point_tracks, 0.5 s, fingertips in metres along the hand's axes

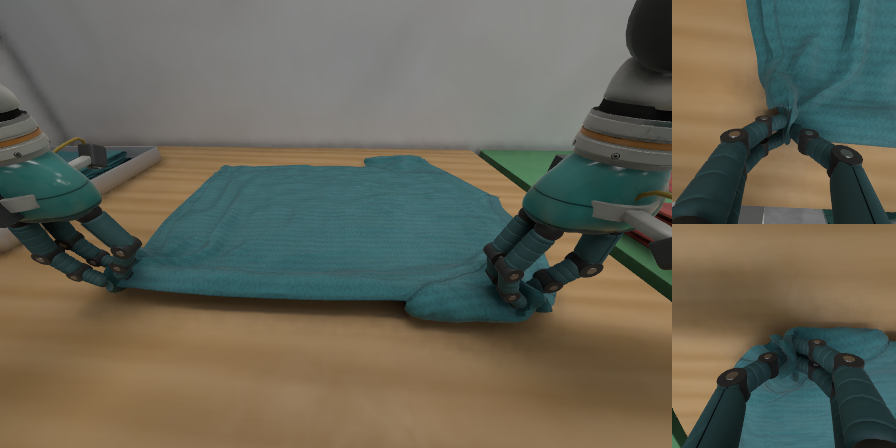R 211 70 261, 0 82 58, -100 -1 2, 1, tips 0 -3 145, 12 15 147, -12 15 146. L -280 55 295, 0 77 63, 100 2 -2, 1, tips 0 13 146, 12 -3 147, -12 -6 146. Base. Head -14 35. Camera 260, 0 -82 -57
0: (596.7, 187.8, 0.191)
1: (537.5, 286.9, 0.260)
2: (517.7, 286.6, 0.261)
3 thumb: (0.000, -0.003, 0.145)
4 index: (0.012, 0.015, 0.147)
5 middle: (-0.012, 0.015, 0.146)
10: (30.9, 182.4, 0.219)
11: (117.0, 268.0, 0.295)
12: (100.8, 267.6, 0.296)
13 thumb: (0.000, 0.013, 0.146)
14 index: (0.012, -0.003, 0.147)
15 middle: (-0.012, -0.006, 0.146)
base: (0.000, 0.000, 0.000)
head: (-0.246, 0.612)

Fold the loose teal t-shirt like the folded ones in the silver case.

0: (604.9, 161.2, 0.186)
1: (542.0, 269.8, 0.255)
2: (522.9, 269.5, 0.255)
3 thumb: (0.000, 0.026, 0.125)
4 index: (0.012, -0.011, 0.135)
5 middle: (-0.012, -0.010, 0.135)
10: (26.5, 163.7, 0.216)
11: (114.3, 255.2, 0.292)
12: (98.3, 254.8, 0.292)
13 thumb: (0.000, -0.019, 0.126)
14 index: (0.012, 0.022, 0.132)
15 middle: (-0.012, 0.018, 0.133)
